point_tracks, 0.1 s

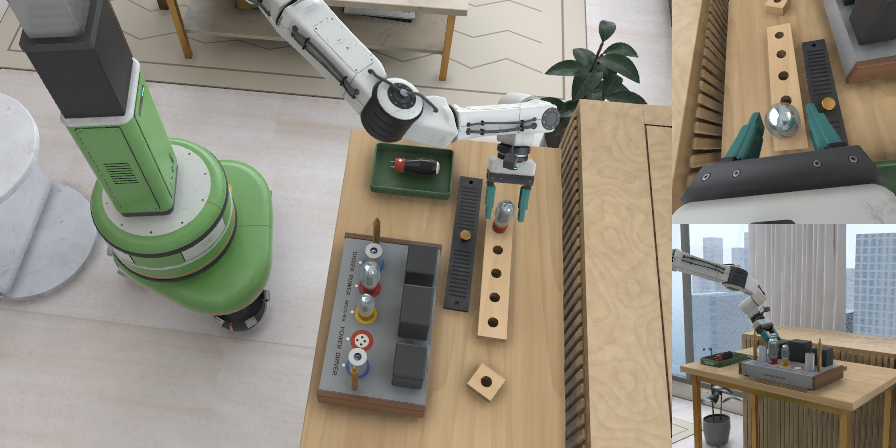R 370 -22 1536, -7 96 28, -99 -10 9, 60. Base. Camera 1427, -3 -49 -87
0: (511.1, 159.1, 1.503)
1: (522.1, 214.7, 1.532)
2: (485.2, 211.3, 1.539)
base: (0.000, 0.000, 0.000)

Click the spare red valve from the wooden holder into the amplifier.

0: (511.1, 159.3, 1.503)
1: (512.9, 214.0, 1.534)
2: (494.4, 212.3, 1.538)
